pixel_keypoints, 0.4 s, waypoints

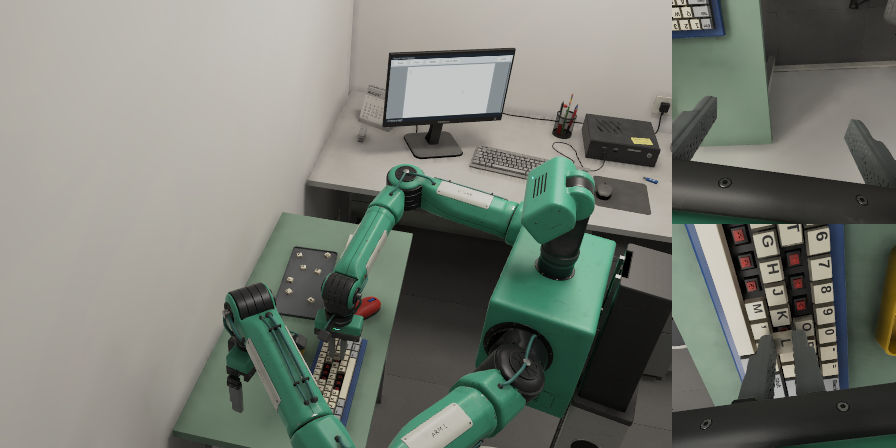R 3 322 1688, -4 81 59, -98 -16 16, 15. L -160 313 1326, -4 80 59, -43 52 -74, 110. Base. Camera 1317, 4 -80 -59

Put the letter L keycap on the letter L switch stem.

R502643503509696503492691504 L416672500 B500500500
